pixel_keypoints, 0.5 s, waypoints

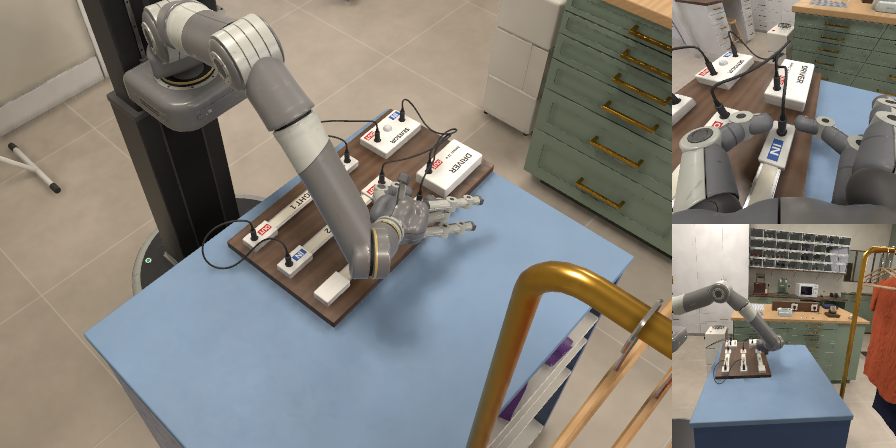R 175 -61 1408, 42 -41 81, 89 33 -30, 26, tips 0 -26 157, 30 116 164, 0 23 160, -30 116 164. Base. Camera 1988, -3 -63 -77

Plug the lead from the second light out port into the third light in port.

R564486502573445503595458502t500499500i500509493m500500500r500509493 B500500500
